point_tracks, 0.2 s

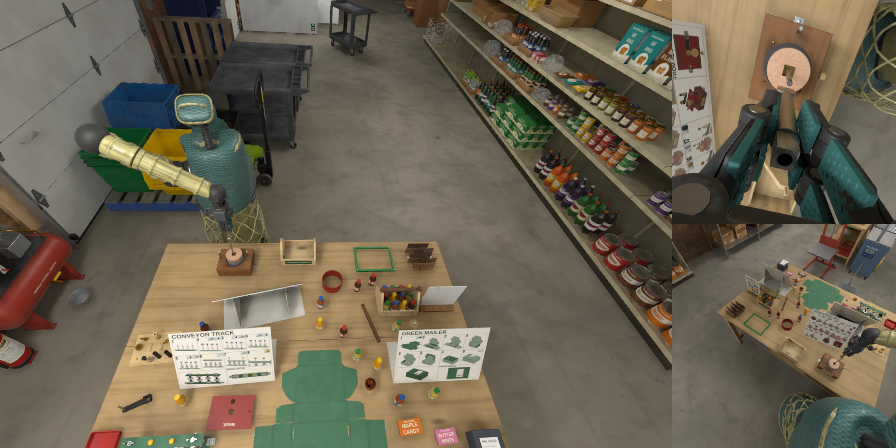R -558 16 1489, -7 66 74, -3 -75 66, 18. Base. Camera 1518, 6 -66 -75
0: (220.6, 209.7, 1.399)
1: (225.1, 228.9, 1.476)
2: (226.7, 223.4, 1.501)
base: (0.000, 0.000, 0.000)

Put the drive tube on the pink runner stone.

0: (221.2, 210.4, 1.404)
1: (226.1, 228.6, 1.485)
2: (227.2, 224.5, 1.503)
